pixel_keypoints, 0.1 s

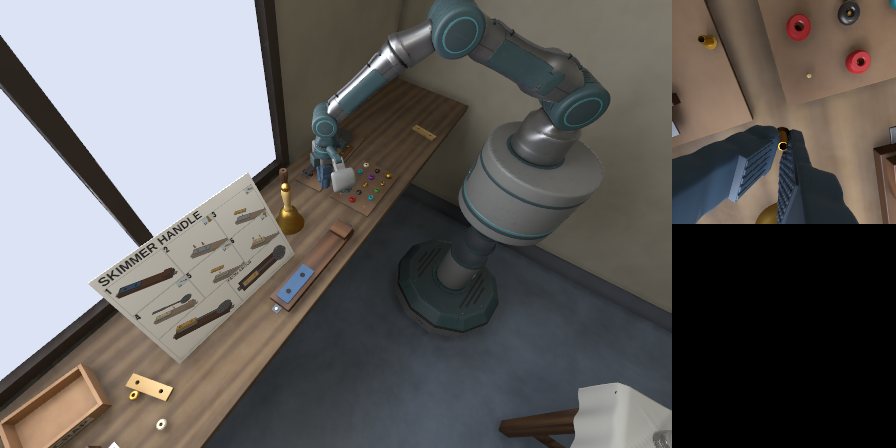R -38 -139 1071, -3 61 79, 41 73 -55, 6. Base. Camera 863, 5 -59 -81

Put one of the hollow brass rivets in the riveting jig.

R492412466492451465495454471 B500500500
